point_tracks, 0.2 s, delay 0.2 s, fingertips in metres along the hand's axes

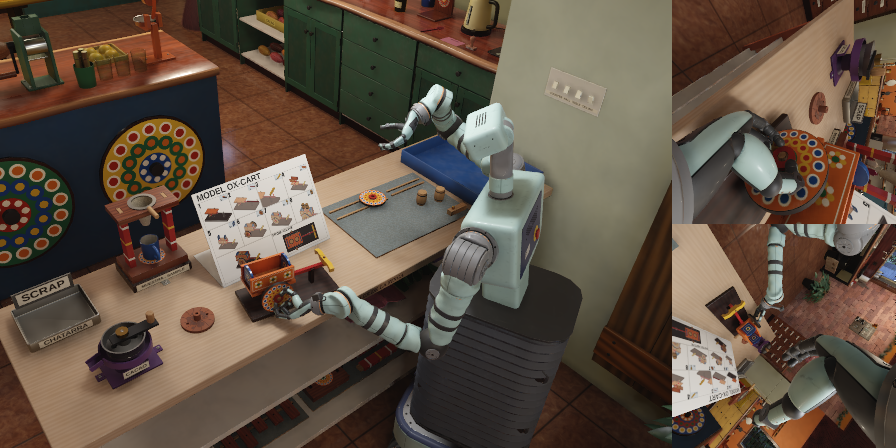R 144 -264 1805, -94 17 31, -7 78 -62, 72, tips 12 -3 104, 18 81 105, 4 81 106. L -172 214 1730, -81 -51 28, 46 -86 -23, 13, tips 15 -22 90, 14 -58 92, 5 -38 52. Base. Camera 2088, 4 -80 -60
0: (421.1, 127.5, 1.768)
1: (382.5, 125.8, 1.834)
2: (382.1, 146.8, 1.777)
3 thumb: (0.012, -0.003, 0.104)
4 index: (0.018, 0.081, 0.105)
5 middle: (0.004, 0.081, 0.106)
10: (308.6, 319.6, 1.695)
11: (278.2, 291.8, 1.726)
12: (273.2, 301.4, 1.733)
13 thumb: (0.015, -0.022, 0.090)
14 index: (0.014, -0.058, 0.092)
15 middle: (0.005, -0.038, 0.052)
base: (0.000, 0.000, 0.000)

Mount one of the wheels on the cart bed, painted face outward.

10: (306.4, 317.0, 1.707)
11: (275.3, 290.9, 1.737)
12: (272.2, 296.5, 1.742)
13 thumb: (0.015, -0.028, 0.088)
14 index: (0.015, -0.053, 0.090)
